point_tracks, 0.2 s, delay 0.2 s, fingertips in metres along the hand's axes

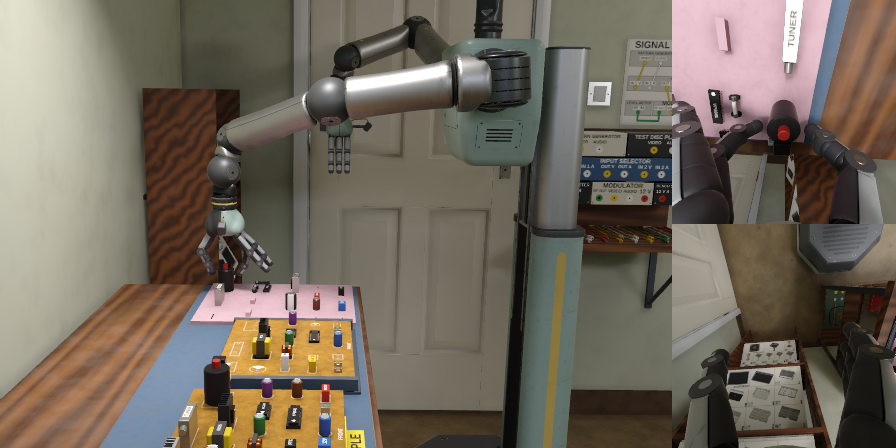R 9 -175 1999, -1 98 19, 0 19 -98, 126, tips 0 -75 145, 23 74 147, 0 74 147, -23 74 147. L -263 107 1599, -1 98 19, -100 -1 -1, 48, tips 0 33 145, 23 -99 132, 0 -32 146, -23 -103 129. Base. Camera 1237, 1 -98 -19
0: (338.4, 123.6, 1.976)
1: (337.7, 161.8, 2.071)
2: (338.1, 167.0, 1.928)
3 thumb: (0.000, -0.075, 0.145)
4 index: (0.023, 0.074, 0.147)
5 middle: (0.000, 0.074, 0.147)
6 ring: (-0.023, 0.074, 0.147)
10: (223.7, 218.4, 1.575)
11: (210.4, 267.8, 1.598)
12: (239.0, 268.1, 1.599)
13 thumb: (0.000, 0.033, 0.145)
14 index: (0.023, -0.099, 0.132)
15 middle: (0.000, -0.032, 0.146)
16 ring: (-0.023, -0.103, 0.129)
base: (0.000, 0.000, 0.000)

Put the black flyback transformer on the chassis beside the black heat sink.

10: (223.9, 219.3, 1.576)
11: (210.4, 268.6, 1.598)
12: (239.2, 269.0, 1.599)
14 index: (0.023, -0.103, 0.129)
